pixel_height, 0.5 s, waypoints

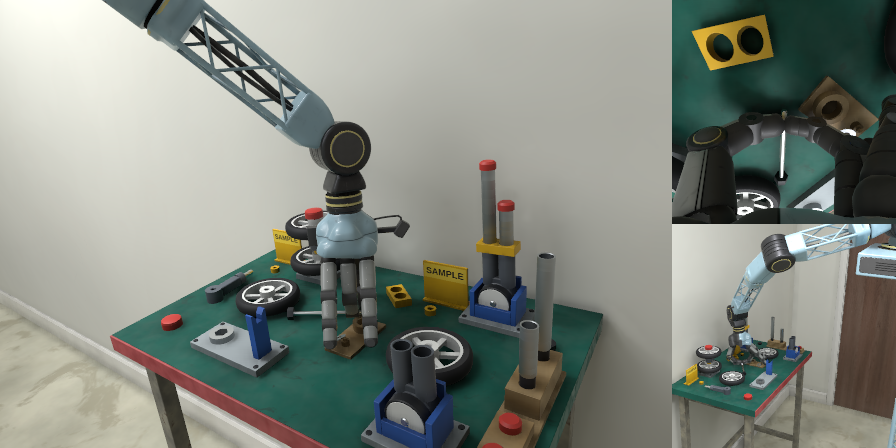R -12 410 715, -1 100 -9, -7 -9 -99, 0, tips 0 -11 158, 30 117 164, 0 9 160, -30 115 165. Camera 420, -4 33 94, 99 11 0

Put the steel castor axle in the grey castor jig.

R345307015499499501514t500491501i500508494m500508501r500509493
